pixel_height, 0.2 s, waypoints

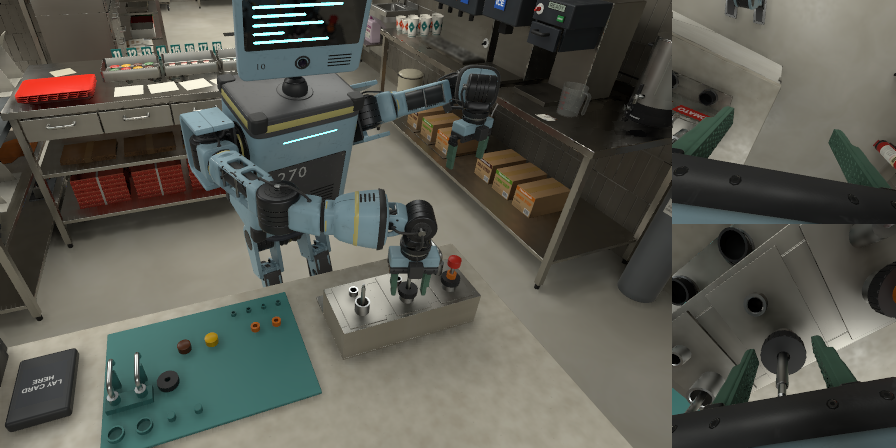R 190 770 761, 0 100 0, 100 0 2, 62. L 384 610 1130, 0 100 0, 84 0 54, 110. Base. Camera 906, 1 60 80, 100 -2 0

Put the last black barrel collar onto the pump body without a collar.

R408283154500500500500 L464158296500500500500 B499500500
